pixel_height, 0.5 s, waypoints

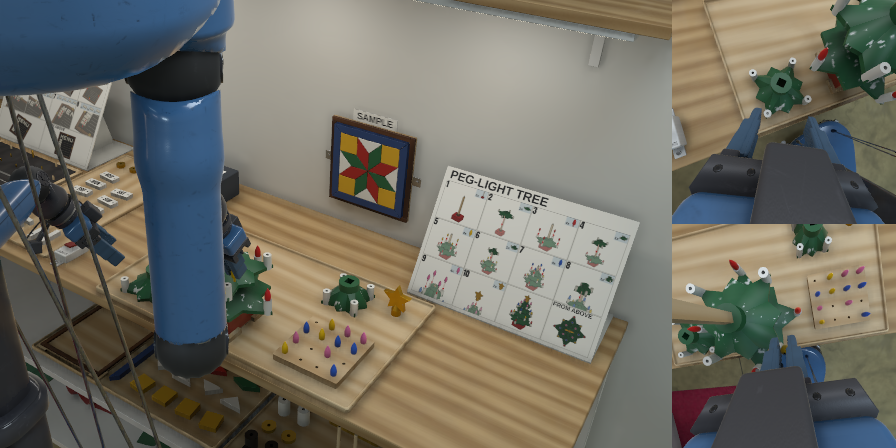R -160 790 1129, 22 91 34, 84 0 -54, 12. L -435 848 1264, 52 81 28, 47 0 -88, 62. Base. Camera 989, 2 52 85, 100 -4 0

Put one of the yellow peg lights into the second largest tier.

R227267193500500501489 L111248140 B500500500
